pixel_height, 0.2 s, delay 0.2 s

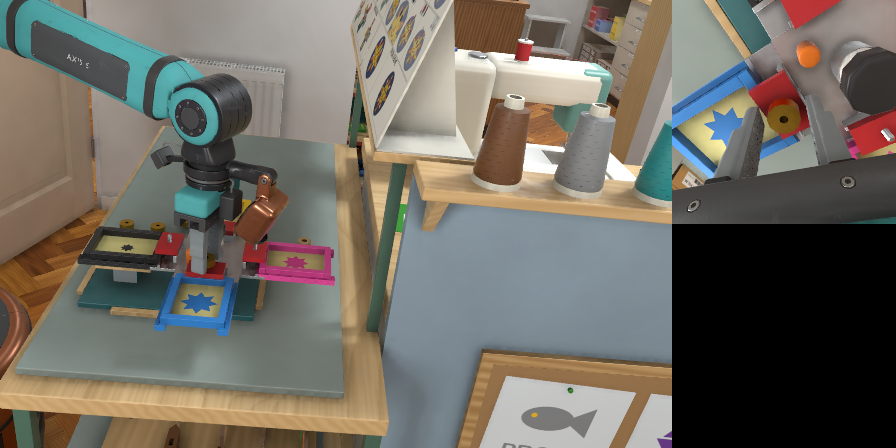R -131 511 837, 0 100 0, 29 0 96, 36. Camera 620, 5 46 89, 99 -11 0

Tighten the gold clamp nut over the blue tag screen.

R206257109501374500500
